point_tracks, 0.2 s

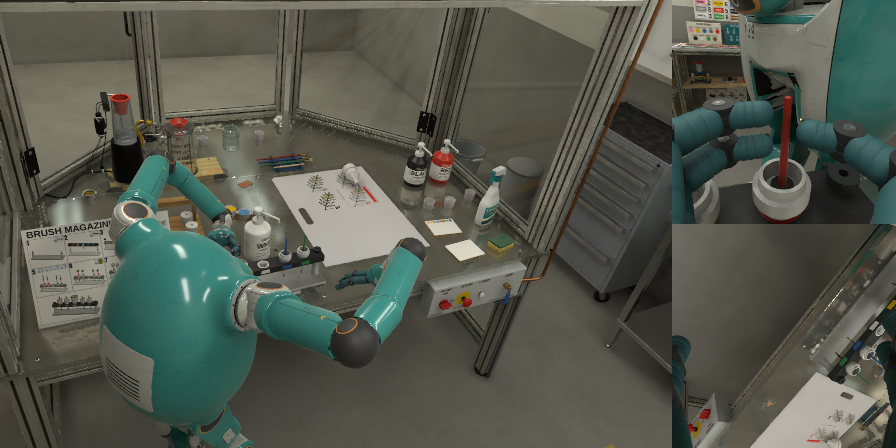R 74 196 1444, -41 55 73, -81 -59 -1, 126, tips 0 -75 146, 12 74 147, -12 74 147. L -365 108 1770, 16 56 -81, -98 0 -19, 15, tips 0 17 129, 12 -15 131, -12 -15 130. Base. Camera 1334, 11 -81 -58
0: (385.6, 276.3, 1.357)
1: (386.4, 315.2, 1.444)
2: (340.7, 282.2, 1.443)
3: (0.000, -0.075, 0.146)
4: (0.012, 0.074, 0.147)
5: (-0.012, 0.074, 0.147)
10: (220.4, 235.0, 1.867)
11: (214.6, 257.0, 1.767)
12: (225.8, 256.9, 1.773)
13: (0.000, 0.017, 0.129)
14: (0.012, -0.015, 0.131)
15: (-0.012, -0.015, 0.130)
base: (0.000, 0.000, 0.000)

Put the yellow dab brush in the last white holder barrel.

10: (220.4, 232.2, 1.875)
11: (214.6, 254.0, 1.775)
12: (225.7, 253.9, 1.781)
